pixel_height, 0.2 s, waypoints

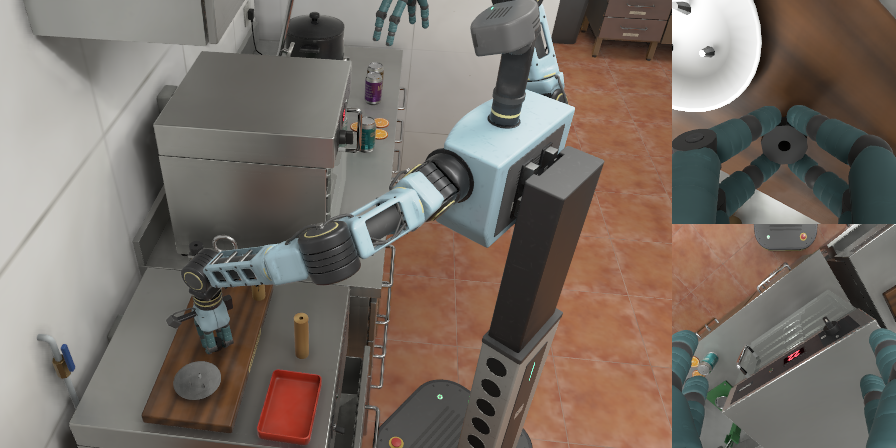R 156 584 1404, 0 100 0, -67 0 -74, 112, tips 19 -66 131, 19 66 131, -19 66 131, -19 -66 131. L -251 1114 936, 0 100 1, -50 -1 87, 3, tips 19 10 131, 19 -10 130, -19 -10 130, -19 11 130. Base. Camera 1178, 1 64 77, 100 -1 0

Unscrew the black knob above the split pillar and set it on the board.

R401028594 L215345051500502500497t499493497i501510496m501511495r501490496 B500500500
